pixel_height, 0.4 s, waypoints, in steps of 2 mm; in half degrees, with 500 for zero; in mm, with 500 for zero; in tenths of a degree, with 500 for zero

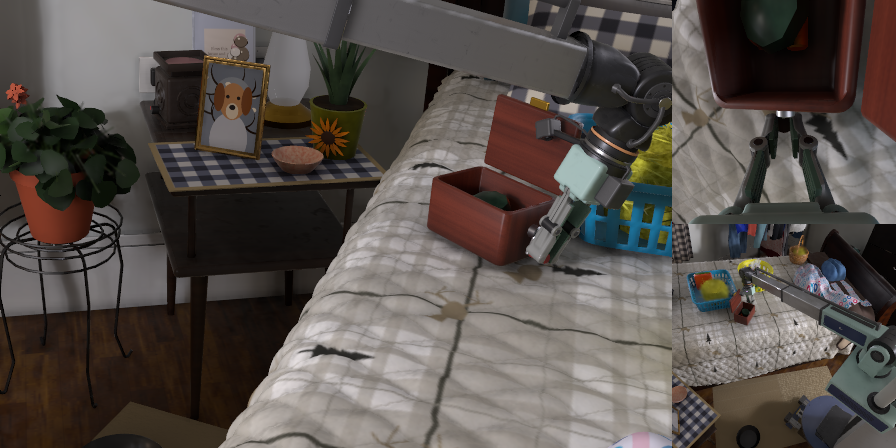R 300 491 1061, -36 93 2, 75 28 60, 13. Base. Camera 1208, 3 41 91, 100 -8 0

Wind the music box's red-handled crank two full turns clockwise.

R544247359485500519510 B500500500
